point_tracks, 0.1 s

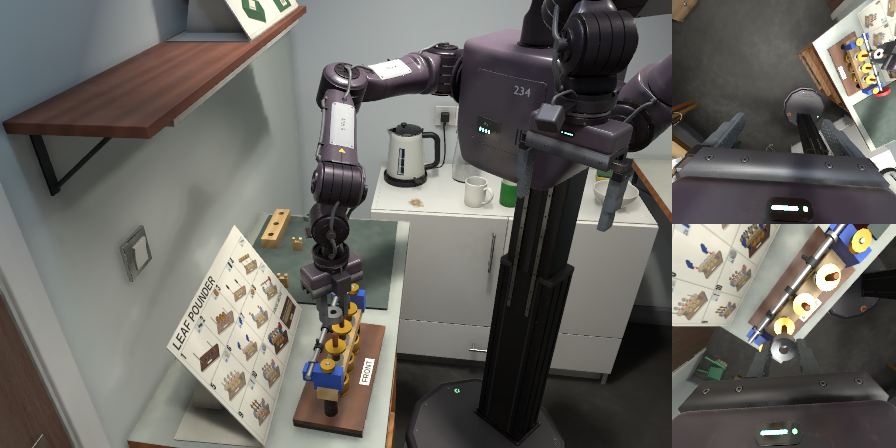R -4 175 1033, 4 85 52, 85 -30 43, 35. L 304 -28 705, 4 85 52, -63 -39 68, 110. Base. Camera 930, -4 -85 -52
0: (330.1, 262.5, 0.970)
1: (320.8, 317.4, 1.021)
2: (344.5, 306.9, 1.045)
10: (579.4, 116.8, 0.642)
11: (519.4, 185.9, 0.749)
12: (608.6, 220.9, 0.661)
base: (0.000, 0.000, 0.000)

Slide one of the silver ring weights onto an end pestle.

0: (330.2, 265.1, 0.975)
1: (322.1, 319.2, 1.026)
2: (343.6, 309.6, 1.048)
10: (579.2, 116.6, 0.643)
11: (519.4, 185.8, 0.749)
12: (608.5, 220.6, 0.661)
